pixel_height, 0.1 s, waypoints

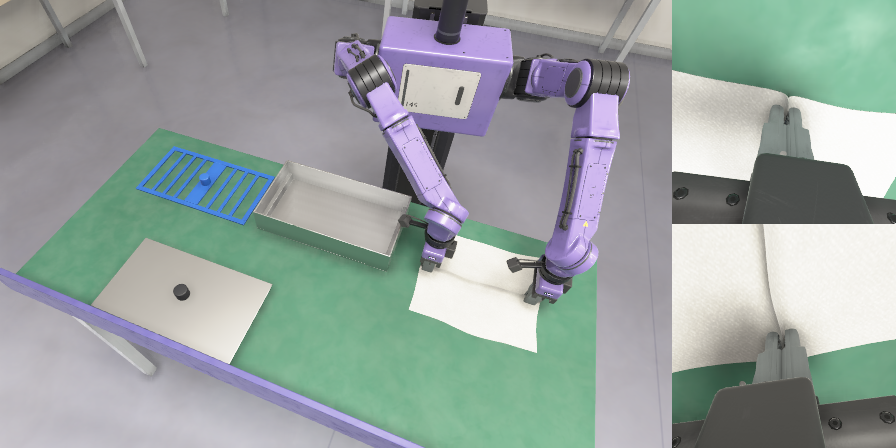R 245 910 539, 0 100 0, -36 0 -93, 4. L 486 910 447, 0 100 -1, -35 -1 -94, 3. Base. Camera 923, 0 81 59, 100 -1 0

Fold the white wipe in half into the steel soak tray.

R428264015501501500496 L531297015500500501497 B500500500
